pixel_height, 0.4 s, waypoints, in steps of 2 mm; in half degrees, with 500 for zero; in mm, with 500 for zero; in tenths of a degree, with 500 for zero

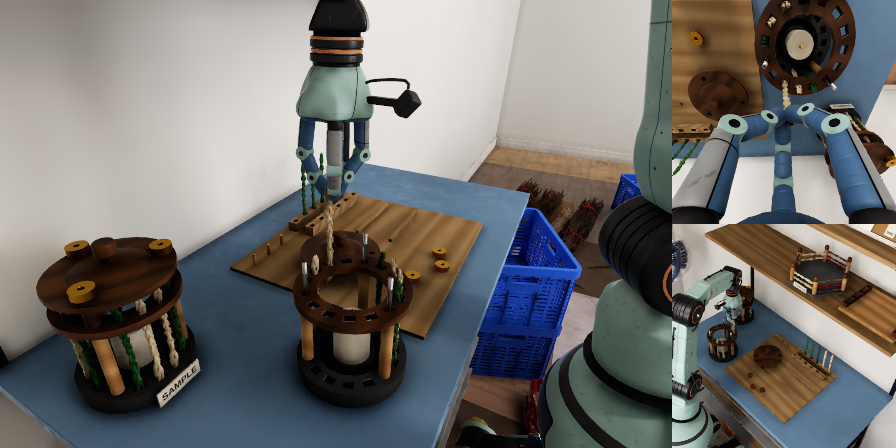R -4 203 487, -3 100 -2, -86 -3 -50, 2, tips 0 -6 145, 8 4 146, -11 5 146. Base. Camera 1258, 0 47 88, 100 0 0

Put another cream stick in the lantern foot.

R333226498499500501498t500502499i492498496m507499497 B500500500
